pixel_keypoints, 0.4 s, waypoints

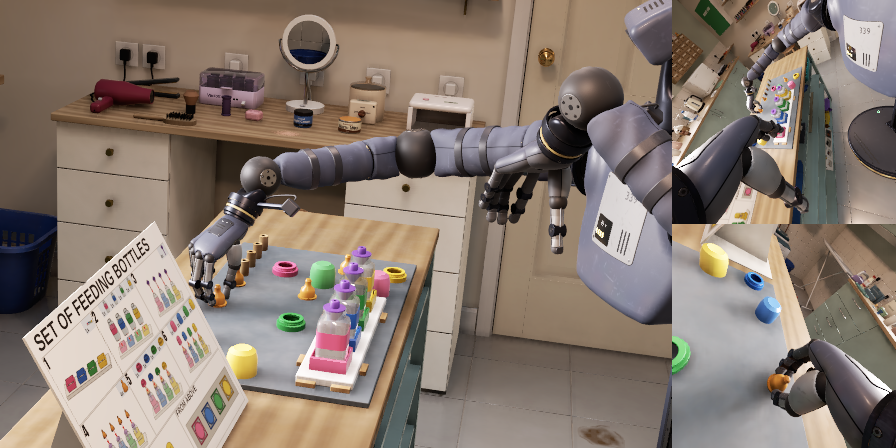R -209 124 1969, -7 94 32, -70 18 -69, 21, tips 15 28 124, 24 65 126, 6 63 125, -10 40 64, -21 39 58. L 253 7 1438, -8 95 32, 36 32 -88, 96, tips 15 12 123, 21 -106 124, 4 -106 125, -13 -107 122, -28 -104 102. Camera 784, 7 -95 -32

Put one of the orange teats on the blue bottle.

R396457481399552479388557484t500507499i500496499m500495499r500500496l501501496 L707371500
